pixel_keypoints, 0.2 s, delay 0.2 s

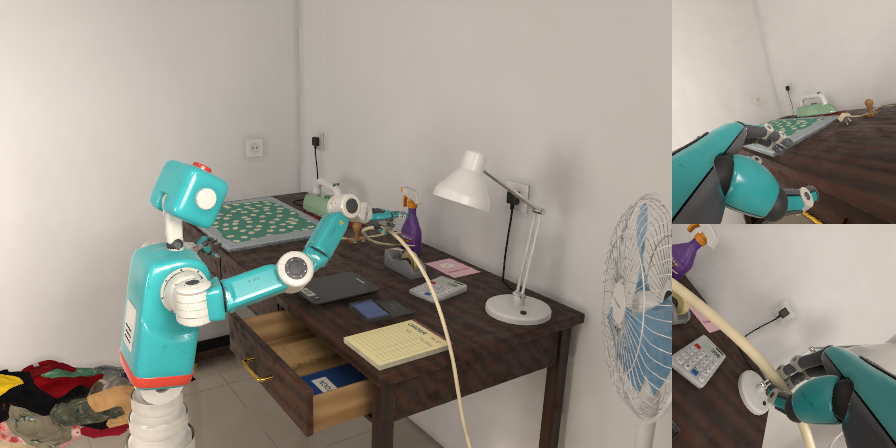R 128 21 1565, 40 77 49, 74 -59 32, 0, tips 11 30 80, 14 40 83, 2 37 83, -11 95 65, -25 81 56. L -352 79 1870, 70 42 57, 13 72 -69, 38, tips 10 -8 82, 16 -54 83, 4 -56 83, -7 -26 44, -14 -26 39. Camera 832, 0 -96 -28

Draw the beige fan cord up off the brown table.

R516461510533519511539512511t501508496i499493498m500496498 L367486491395528494398511487t500497500i499503501m500505499r500500500l500500500
